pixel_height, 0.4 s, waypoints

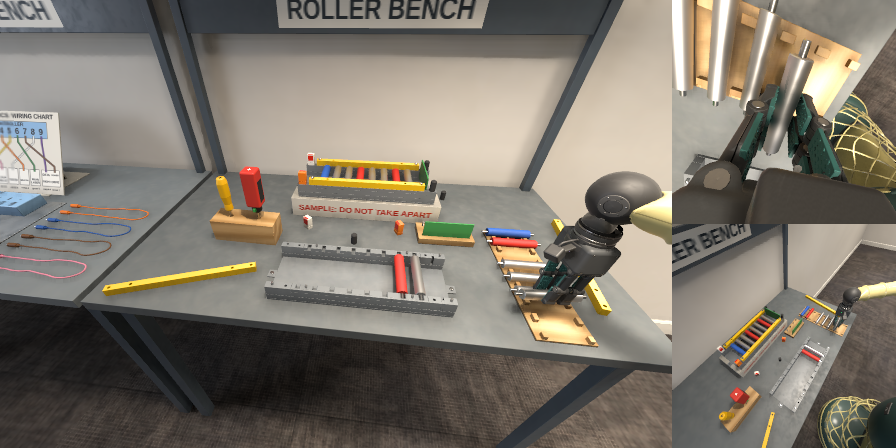R 465 468 378, 0 100 -1, -6 -1 -100, 23. Base. Camera 543, 0 61 80, 100 0 0

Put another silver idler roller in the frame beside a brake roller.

R507274099500450500477 B500500500
